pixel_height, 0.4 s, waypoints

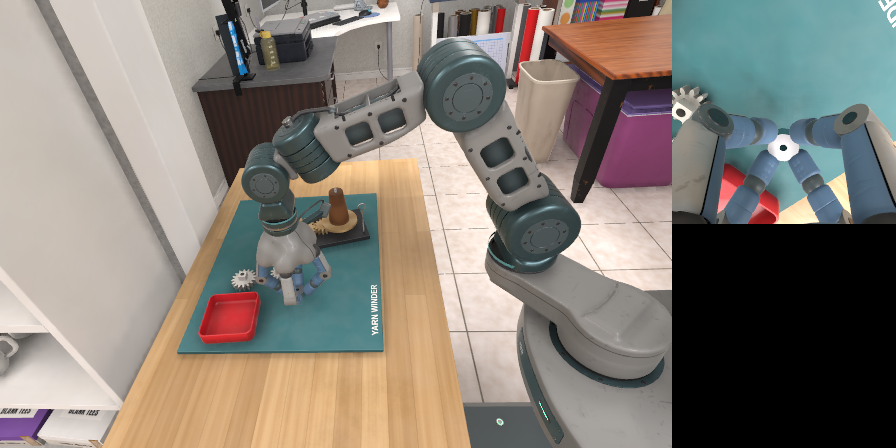R -132 552 500, 0 100 0, 0 0 -100, 21, tips 0 -21 154, 20 0 154, 0 20 154, -20 0 153. Base. Camera 607, -7 62 78, 99 10 0

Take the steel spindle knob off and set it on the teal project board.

R306240119500503500532t500484503i517500504m500517504r484500504 B500500500
